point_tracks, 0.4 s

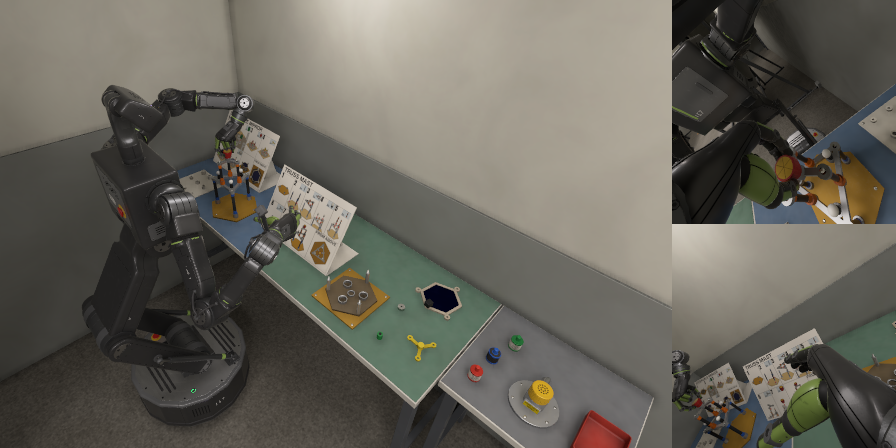R -192 -30 1245, -47 -30 83, 87 -27 40, 96, tips 15 -12 123, 21 106 124, 4 106 125, -13 107 122, -28 104 102. L -468 -311 1701, -5 78 63, 75 -39 54, 29, tips 15 -24 124, 25 -67 126, 6 -69 125, -10 -43 56, -22 -41 51. Base. Camera 1141, 4 -78 -63
0: (288.3, 224.9, 1.146)
1: (256.4, 218.3, 1.222)
2: (290.9, 208.6, 1.269)
3: (0.015, -0.012, 0.123)
4: (0.021, 0.106, 0.124)
5: (0.004, 0.106, 0.125)
6: (-0.013, 0.107, 0.122)
7: (-0.028, 0.104, 0.102)
10: (222.5, 124.7, 1.626)
11: (231.2, 149.1, 1.714)
12: (221.0, 152.4, 1.688)
13: (0.015, -0.024, 0.124)
14: (0.025, -0.067, 0.126)
15: (0.006, -0.069, 0.125)
16: (-0.010, -0.043, 0.056)
17: (-0.022, -0.041, 0.051)
base: (0.000, 0.000, 0.000)

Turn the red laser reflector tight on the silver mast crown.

10: (222.4, 124.7, 1.625)
11: (232.4, 148.6, 1.717)
12: (220.0, 152.7, 1.685)
13: (0.016, -0.017, 0.124)
14: (0.025, -0.075, 0.126)
15: (0.006, -0.075, 0.125)
16: (-0.011, -0.043, 0.056)
17: (-0.021, -0.041, 0.051)
